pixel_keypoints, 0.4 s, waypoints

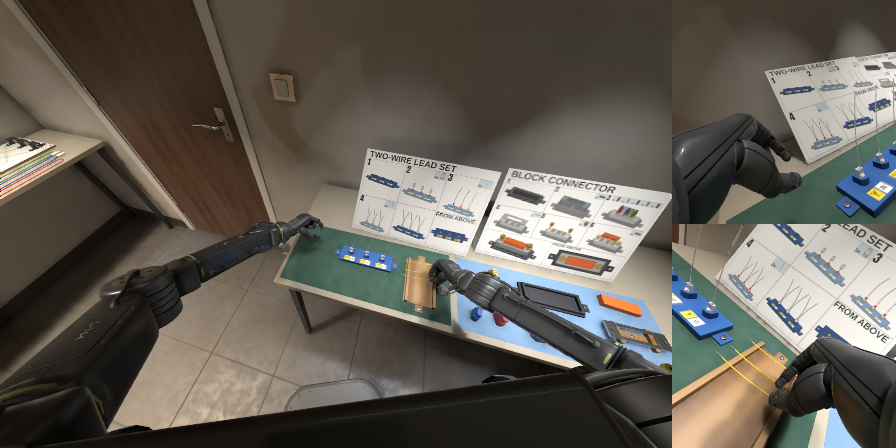R 307 168 714, -19 53 83, 7 -83 55, 0, tips 13 30 105, 14 49 106, 5 37 62, -8 34 55, -18 33 50. L -56 23 756, 68 38 63, -40 91 -12, 8, tips 13 -24 105, 13 -54 105, 5 -37 62, -8 -34 55, -18 -33 50. Base. Camera 696, 0 -63 -77

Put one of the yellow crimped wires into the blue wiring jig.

R616560520593583521593578514t500500500i500500500m500500500r500500500l500500500 L454487500480517499485501501t501500500i500500500m500500499r500500500l500500500 B500500500
